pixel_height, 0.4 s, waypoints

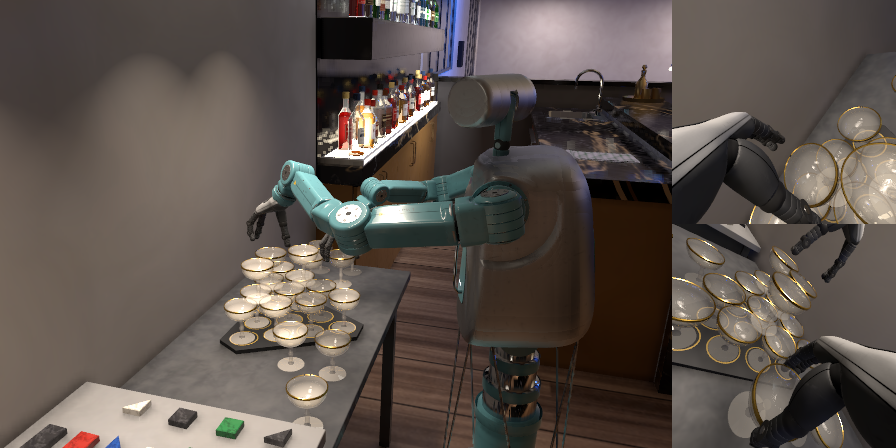R 23 628 1624, 0 100 0, -97 0 -25, 80, tips 16 0 125, 21 94 126, 4 95 126. L -175 524 1478, 0 100 0, 84 0 -53, 96, tips 15 9 124, 21 -103 125, 4 -103 125. Base. Camera 783, 0 31 95, 100 -1 0

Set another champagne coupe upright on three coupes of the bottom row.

R351242229500475500485t500511501i499492501m500495500 L276247269499525500499t500500500i500500500m500500500 B500500500
